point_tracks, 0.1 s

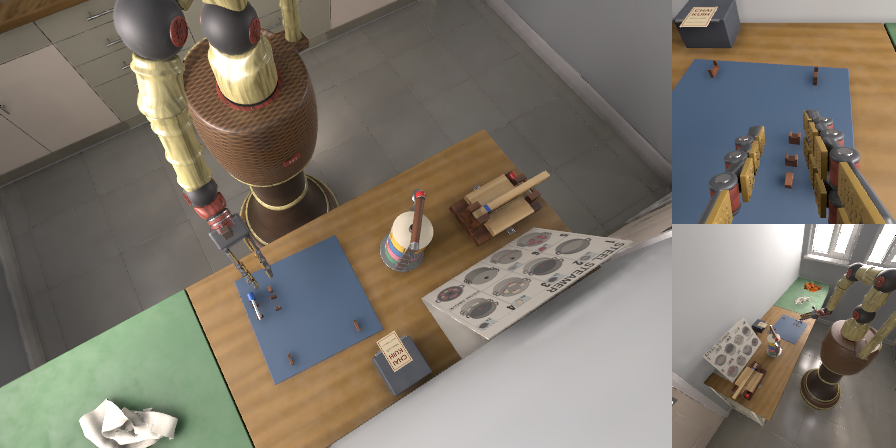R -209 143 1042, 49 82 29, -81 55 -20, 35. Base. Camera 1164, -1 -35 -94
0: (234.5, 239.6, 1.007)
1: (267.7, 268.9, 1.047)
2: (250.6, 280.6, 1.036)
base: (0.000, 0.000, 0.000)

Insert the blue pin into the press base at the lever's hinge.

0: (227.8, 243.6, 1.040)
1: (257.3, 274.7, 1.080)
2: (239.7, 284.3, 1.070)
